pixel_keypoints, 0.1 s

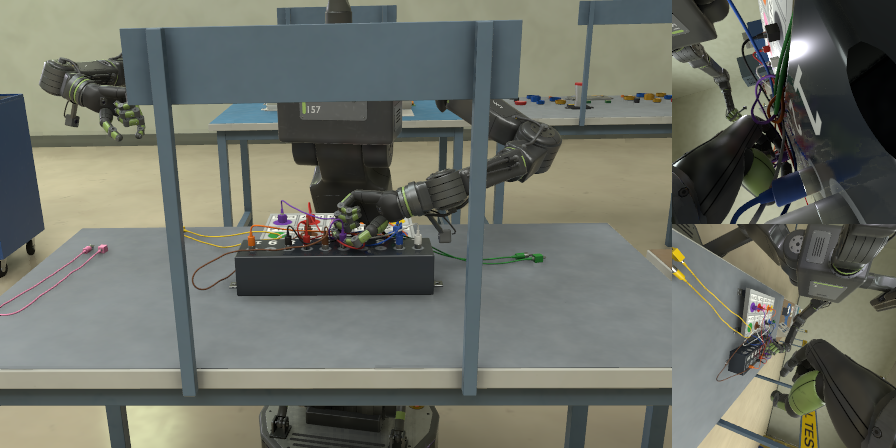R -433 -186 1446, 41 71 -57, 89 -17 42, 13, tips 15 27 124, 15 66 125, 6 43 74, -10 40 66, -22 39 59. L 4 32 1305, -75 58 -31, 54 27 -80, 10, tips 17 -30 107, 18 -64 108, 6 -44 72, -10 -40 63, -21 -39 59. Base. Camera 530, -2 -95 -31

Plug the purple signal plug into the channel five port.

R280314500286367501299364500t500500500i500500500m500500500r500500500l500500500 L546455497505514495495506499t501502500i500498500m500500501r500500502l500500501 B500500500
